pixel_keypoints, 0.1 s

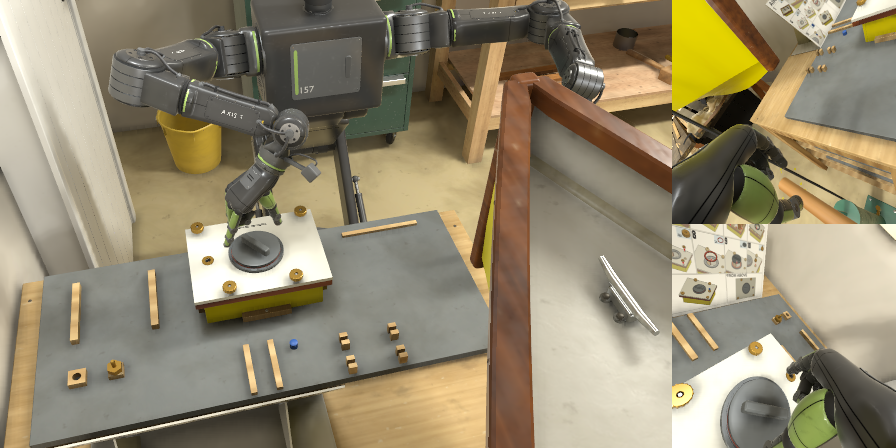R -163 13 1291, -1 72 70, -83 38 -40, 67, tips 15 -9 124, 16 104 124, 6 44 81, -10 39 77, -21 40 78. L 435 -81 1377, -1 72 70, 38 -64 67, 22, tips 15 -21 124, 15 -73 125, 7 -43 74, -10 -40 66, -21 -39 60. Base. Camera 1095, 1 -71 -70

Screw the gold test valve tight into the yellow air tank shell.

R412440500437495501396522499t500497500i499502500m500500493r501499492l501499485 L719372500706433498703449501t500501500i500500500m500500500r500500499l500500500 B500500500
